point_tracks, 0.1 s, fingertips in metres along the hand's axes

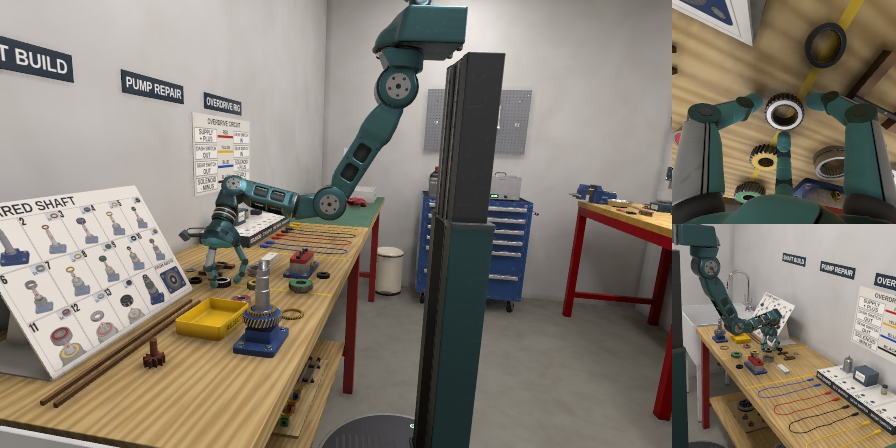R -307 146 1079, -4 98 19, 27 -18 95, 57, tips 0 -36 153, 32 19 153, -32 19 153. Base. Camera 381, 4 -98 -19
0: (220.1, 233.7, 1.055)
1: (212.8, 281.8, 1.042)
2: (228.4, 273.0, 1.115)
3 thumb: (0.000, -0.036, 0.153)
4 index: (0.032, 0.019, 0.153)
5 middle: (-0.032, 0.019, 0.153)
base: (0.000, 0.000, 0.000)

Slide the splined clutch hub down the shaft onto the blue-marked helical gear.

0: (220.2, 235.0, 1.057)
1: (213.9, 282.4, 1.048)
2: (227.5, 274.7, 1.112)
3 thumb: (0.000, -0.030, 0.153)
4 index: (0.027, 0.016, 0.153)
5 middle: (-0.027, 0.016, 0.153)
